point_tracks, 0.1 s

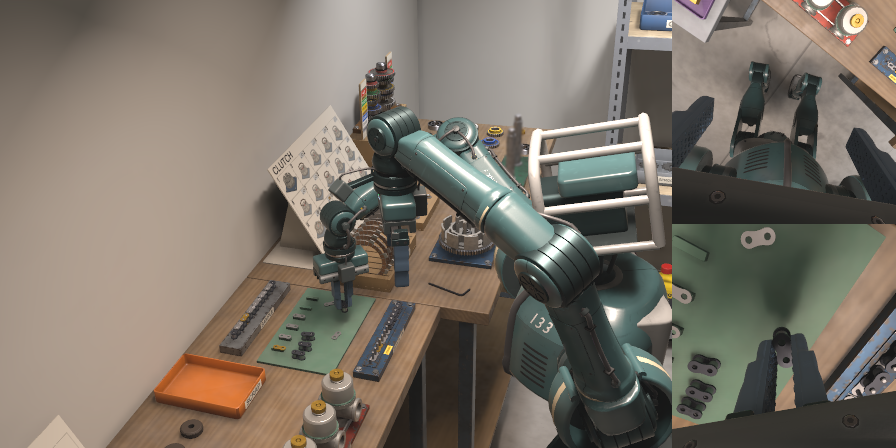R 15 170 1928, 6 87 49, 93 -22 29, 14. L 94 52 1347, 6 87 48, -4 -48 88, 110. Base. Camera 1140, -6 -87 -48
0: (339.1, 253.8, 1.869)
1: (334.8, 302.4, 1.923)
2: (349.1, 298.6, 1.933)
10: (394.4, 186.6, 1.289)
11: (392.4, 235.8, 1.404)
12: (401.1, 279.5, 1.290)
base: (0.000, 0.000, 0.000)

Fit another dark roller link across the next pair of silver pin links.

0: (355.2, 260.5, 1.841)
1: (353.1, 308.1, 1.900)
2: (362.4, 307.9, 1.898)
10: (394.4, 186.5, 1.289)
11: (392.4, 235.7, 1.404)
12: (401.1, 279.3, 1.290)
